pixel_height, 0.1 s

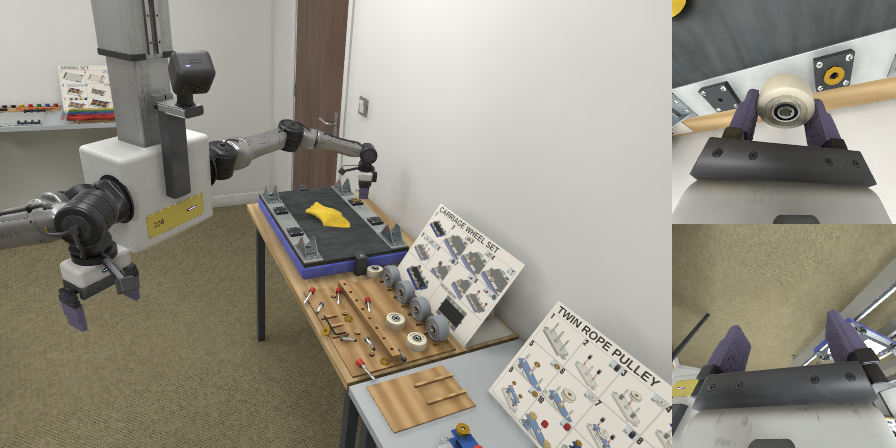R -370 533 662, 0 100 0, -51 0 -86, 94. L 169 785 1808, -1 100 -1, 4 1 100, 57. Base. Camera 932, 3 46 89, 100 -7 0

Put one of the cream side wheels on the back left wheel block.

R104304399 L364188145501481500490 B500500500
